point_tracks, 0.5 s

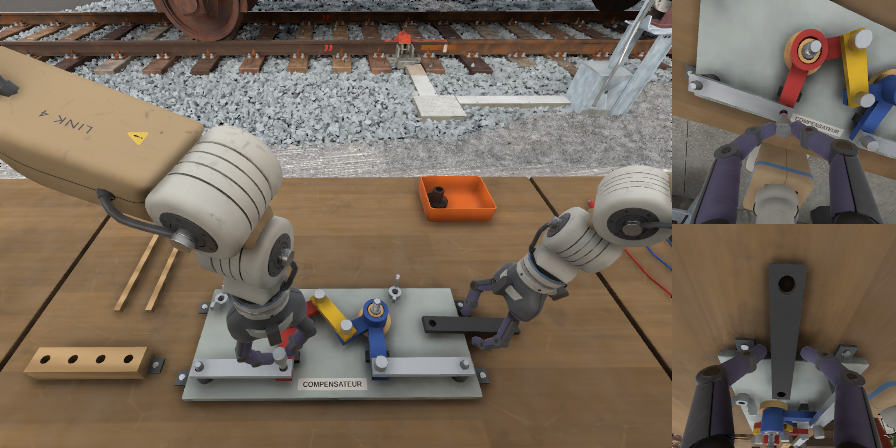R 247 181 573, -32 68 66, 5 71 -71, 40, tips 0 -29 146, 0 28 147. L -81 185 457, 0 70 71, 93 -27 27, 13, tips 0 14 145, 0 -15 146. Base. Head 0 45. Camera 541, 0 -71 -71
0: (519.3, 287.0, 0.494)
1: (466.7, 308.8, 0.594)
2: (478.4, 339.6, 0.552)
3: (0.000, -0.029, 0.146)
4: (0.000, 0.028, 0.147)
10: (265.7, 308.9, 0.372)
11: (289.6, 347.7, 0.461)
12: (267.3, 356.3, 0.453)
13: (0.000, 0.014, 0.145)
14: (0.000, -0.015, 0.146)
base: (0.000, 0.000, 0.000)
head: (0.002, 0.784)

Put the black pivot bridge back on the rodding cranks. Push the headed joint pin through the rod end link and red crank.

0: (519.3, 286.8, 0.494)
1: (469.6, 316.2, 0.583)
2: (475.2, 331.1, 0.563)
3: (0.000, -0.011, 0.142)
4: (0.000, 0.003, 0.139)
10: (265.5, 308.8, 0.372)
11: (285.3, 349.3, 0.460)
12: (271.7, 354.5, 0.454)
13: (0.000, -0.007, 0.134)
14: (0.000, 0.016, 0.129)
